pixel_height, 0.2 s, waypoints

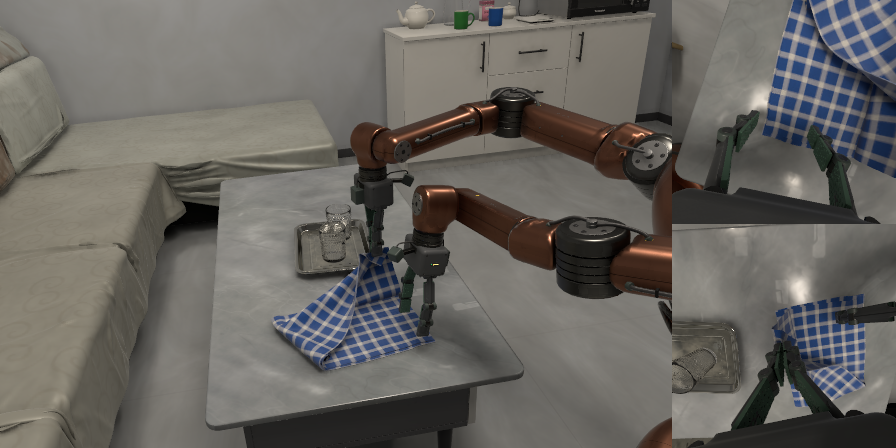R 51 642 1187, -1 100 0, 37 0 -93, 2. L 122 730 1023, -16 98 -6, -29 1 96, 85. Camera 786, -3 43 90, 100 7 0

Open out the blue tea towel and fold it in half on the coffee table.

R375247144500500500498 L413316054500500500460
